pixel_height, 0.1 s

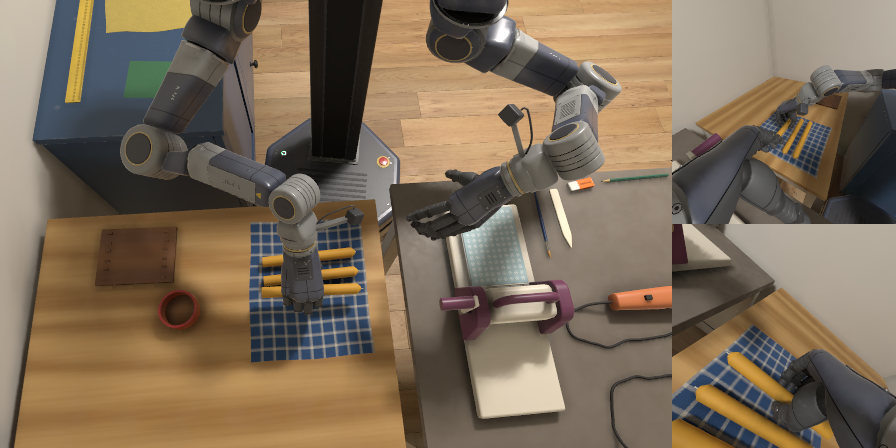R -12 891 185, 0 100 0, 12 0 -99, 16, tips 15 31 124, 21 63 125, 4 63 124, -12 62 121, -28 62 109. L 206 732 325, -44 82 36, 63 -1 78, 96, tips 15 12 123, 21 -106 124, 4 -106 125, -13 -107 122, -28 -104 102. Base. Camera 939, 4 94 35, 100 -4 0

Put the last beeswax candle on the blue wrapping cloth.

R311289031500499500485t498521492i500487496m500495499r500496499l500501500 L432196207
